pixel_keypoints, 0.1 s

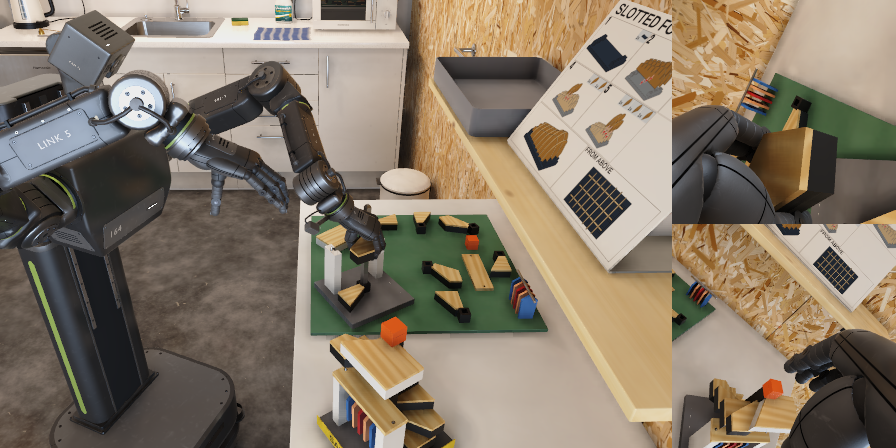R -125 -28 761, 13 84 53, 99 -13 -4, 81, tips 13 -10 103, 18 89 104, 3 90 105, -11 90 102, -24 88 86. L 61 62 1130, 5 69 72, -98 -12 18, 19, tips 11 -22 103, 19 -55 104, 6 -52 104, -9 -36 46, -19 -35 43. Base. Camera 1561, 1 -85 -53

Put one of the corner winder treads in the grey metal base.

R393354500378477500447463500 L526512522522566519532569521t503483496i499508498m500507497r500500500l500500500 B500500500
